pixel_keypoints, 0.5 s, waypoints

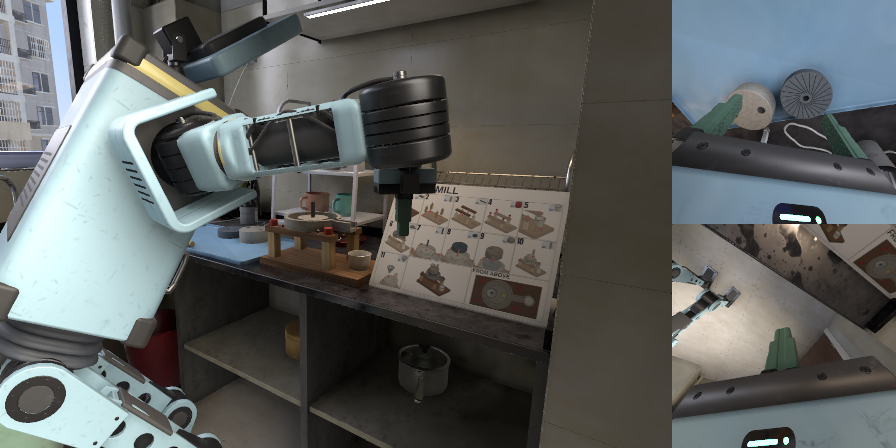R 132 11 790, 0 98 20, 99 -3 12, 0. L -413 -73 1530, 10 98 17, -44 -11 89, 110. Base. Camera 363, 1 -98 -19

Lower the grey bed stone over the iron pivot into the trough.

R567416500559507500571507501 L387445526383487524393495530 B500500500
